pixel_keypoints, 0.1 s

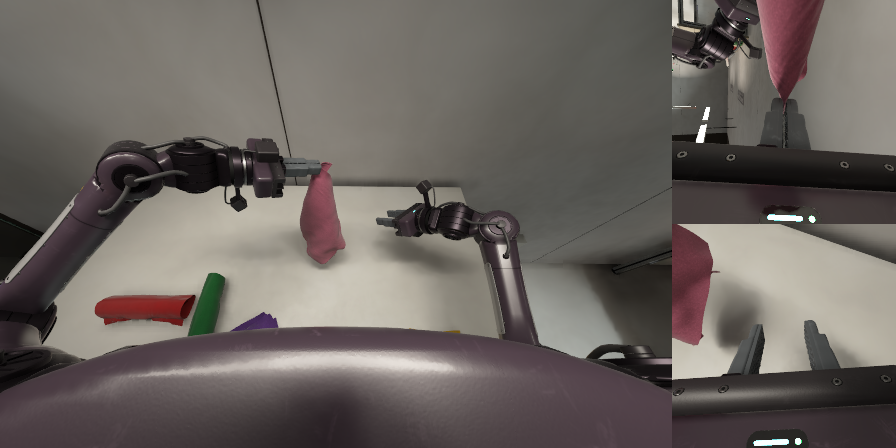R 149 -19 690, -58 -7 81, 74 -45 50, 41. L -45 -114 466, 89 -11 44, -34 -80 50, 2. Base. Head 0 58. Camera 1641, 0 -53 -85

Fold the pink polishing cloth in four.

R585491519541497502552480505 L415414500475407503479422496 B500500500 E500500
